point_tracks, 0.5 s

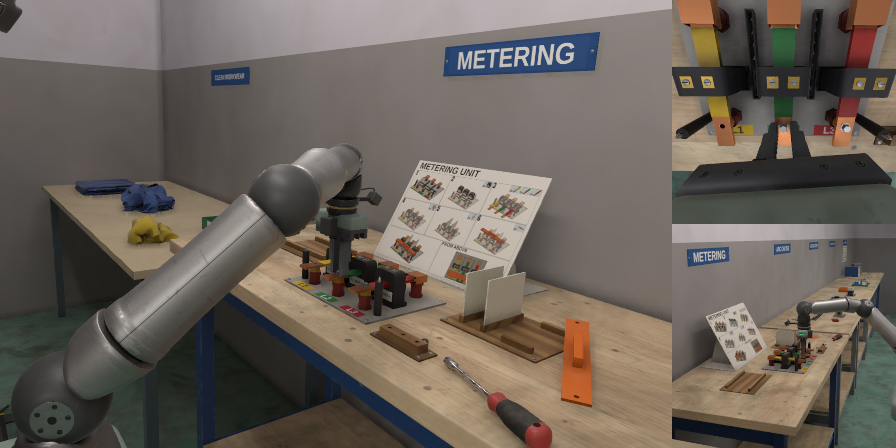R 7 93 1109, -4 98 21, 66 18 -73, 17. Base. Camera 385, 4 -98 -21
0: (340.7, 211.3, 1.085)
1: (332.6, 264.9, 1.123)
2: (344.1, 269.1, 1.096)
base: (0.000, 0.000, 0.000)

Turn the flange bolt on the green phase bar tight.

0: (340.8, 211.4, 1.084)
1: (335.3, 265.9, 1.117)
2: (341.5, 268.2, 1.102)
